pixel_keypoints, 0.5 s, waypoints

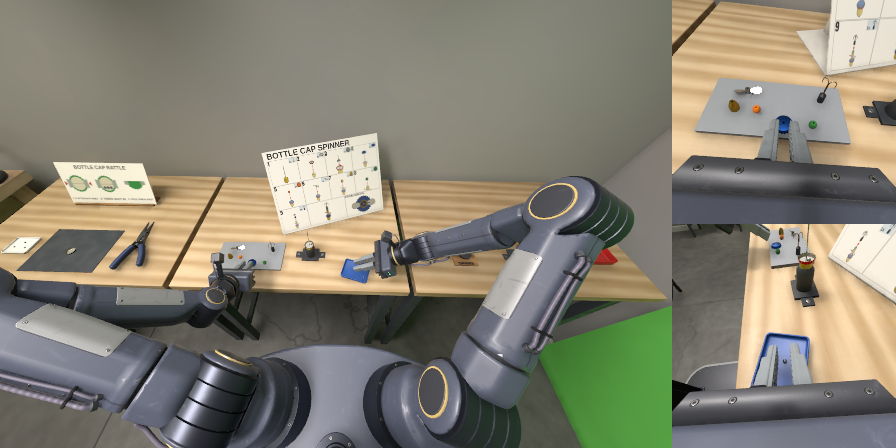R 72 134 731, -81 32 49, 8 -77 64, 15. L -289 133 724, 2 -25 97, 100 2 -1, 12. Base. Camera 685, 0 -64 -77

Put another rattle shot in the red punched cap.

R553551520520571519520557519 L392588500415560500405560500 B500500500
